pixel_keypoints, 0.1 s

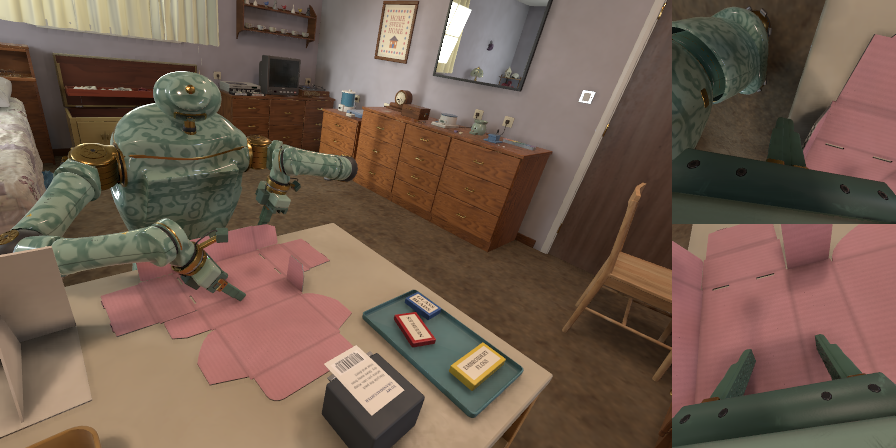R -250 145 832, 40 52 75, 65 41 -63, 80. L -222 3 1054, -40 84 37, 59 55 -59, 0. Base. Camera 550, 13 -89 -45

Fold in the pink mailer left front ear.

R361560509385576510405611506 L441448479430506476427500476 B500500500
